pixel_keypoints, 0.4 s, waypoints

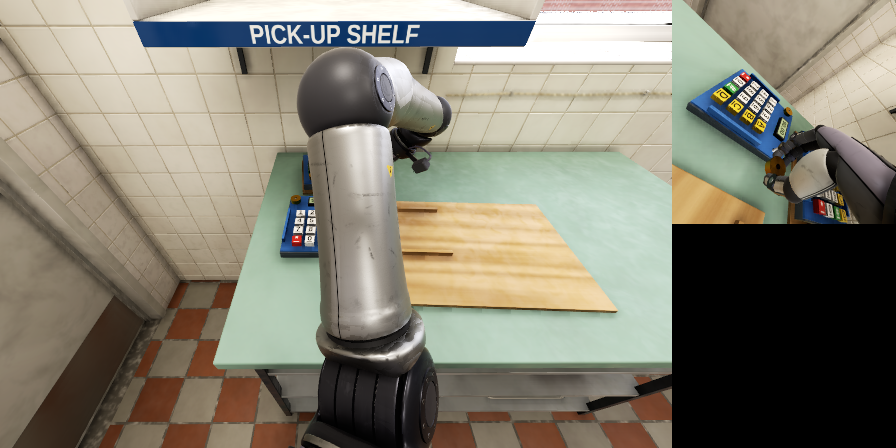R 77 -79 611, 1 71 70, -96 -18 19, 18, tips 13 24 104, 20 55 105, 5 54 105, -8 36 47. Base. Head -67 45. Camera 458, 0 -71 -70

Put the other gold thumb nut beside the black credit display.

R508380556512446559502448541t501517495i499491498m500492496r500499501 B500500500 E502500
